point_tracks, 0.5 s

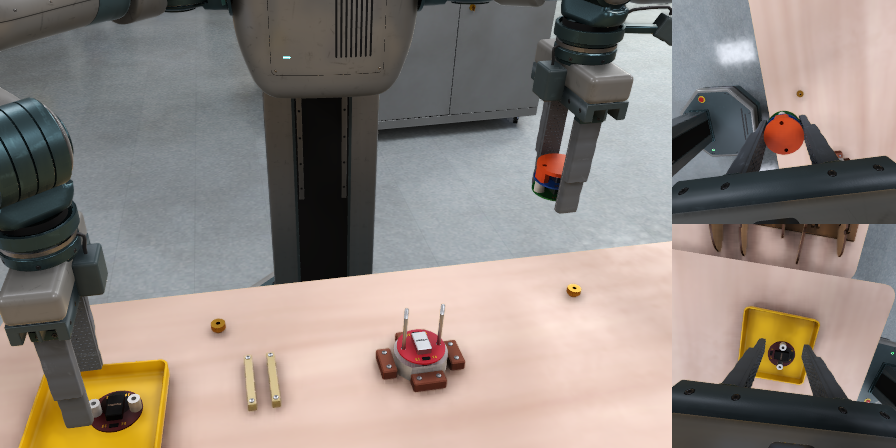R -250 160 644, -1 83 55, -17 -54 82, 62. L 266 -43 790, 0 83 55, 18 55 -82, 52. Camera 532, 0 -84 -55
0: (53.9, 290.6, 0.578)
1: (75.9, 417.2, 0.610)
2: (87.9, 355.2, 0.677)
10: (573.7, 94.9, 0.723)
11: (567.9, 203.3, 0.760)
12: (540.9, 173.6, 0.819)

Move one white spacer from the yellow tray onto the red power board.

0: (56.0, 290.1, 0.579)
1: (77.6, 416.6, 0.612)
2: (89.7, 354.8, 0.679)
10: (573.7, 94.7, 0.723)
11: (565.9, 200.9, 0.764)
12: (542.6, 175.4, 0.815)
